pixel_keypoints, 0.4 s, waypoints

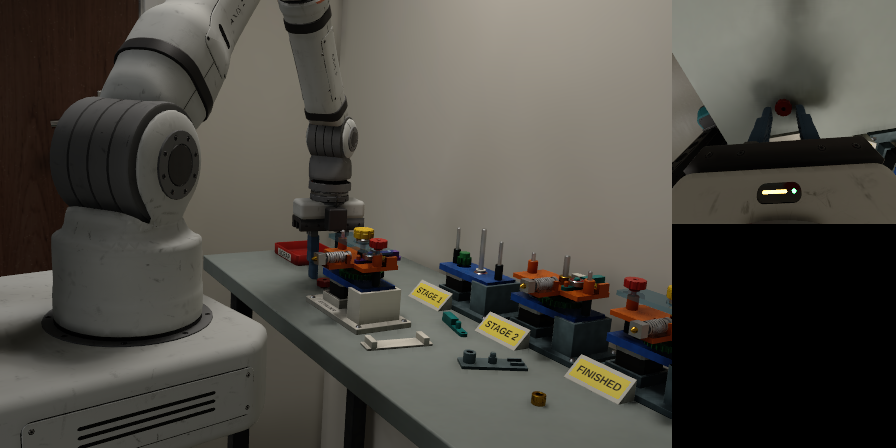R -17 78 1210, -5 98 20, 93 -3 36, 34. Base. Camera 349, 5 -98 -20

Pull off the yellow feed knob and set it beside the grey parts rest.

R501383464478491477516496452
